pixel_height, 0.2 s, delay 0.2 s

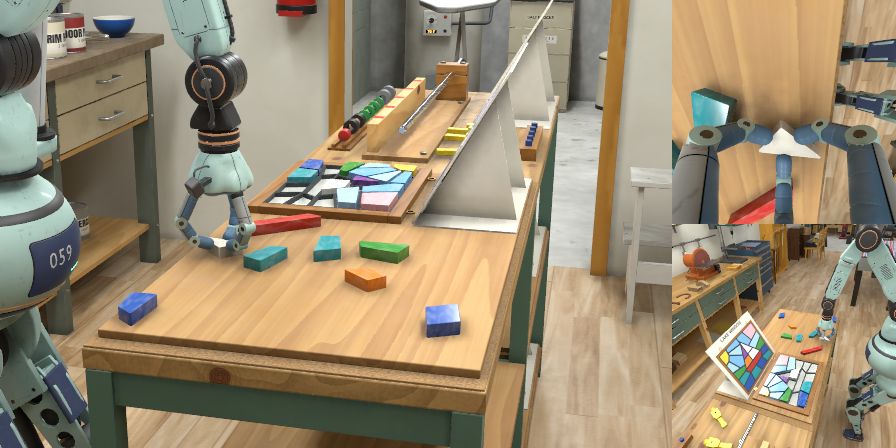R -167 496 1462, 0 100 0, -68 1 73, 26, tips 0 -22 131, 18 10 132, -18 10 132. Base. Camera 519, 0 30 95, 100 0 0

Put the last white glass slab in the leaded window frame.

R229227049500507501485t500508496i487494492m512493492
